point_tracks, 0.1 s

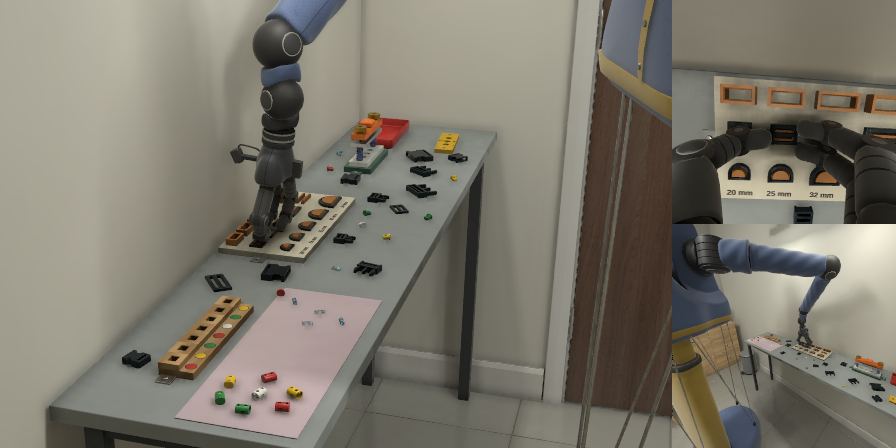R -126 16 1975, -12 91 40, 28 -36 89, 27, tips 0 -26 159, 15 24 160, -15 24 160. Base. Camera 722, 1 -94 -35
0: (273.9, 172.1, 1.926)
1: (263.8, 235.9, 1.954)
2: (272.2, 226.7, 1.996)
3: (0.000, -0.026, 0.159)
4: (0.015, 0.024, 0.160)
5: (-0.015, 0.024, 0.160)
base: (0.000, 0.000, 0.000)

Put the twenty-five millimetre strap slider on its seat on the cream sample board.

0: (274.1, 173.0, 1.927)
1: (265.3, 235.4, 1.961)
2: (271.1, 229.0, 1.990)
3: (0.000, -0.024, 0.159)
4: (0.015, 0.022, 0.160)
5: (-0.015, 0.022, 0.160)
